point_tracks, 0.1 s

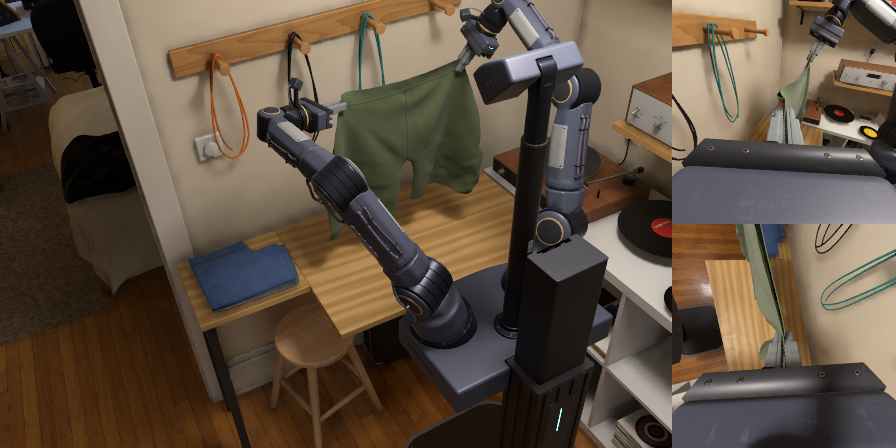R 342 -438 1767, -44 62 65, -32 -79 53, 3. L 11 -307 1661, 75 -31 58, 66 42 -62, 4. Base. Camera 2173, -9 -78 -62
0: (483.9, 29.5, 1.689)
1: (460.0, 67.6, 1.761)
2: (456.5, 62.1, 1.773)
10: (303.4, 115.0, 1.591)
11: (342.2, 106.5, 1.654)
12: (336.2, 103.7, 1.668)
base: (0.000, 0.000, 0.000)

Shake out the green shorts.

0: (481.7, 22.4, 1.687)
1: (457.7, 60.4, 1.760)
2: (454.5, 55.5, 1.771)
10: (300.7, 107.6, 1.589)
11: (339.9, 99.3, 1.651)
12: (333.3, 96.3, 1.667)
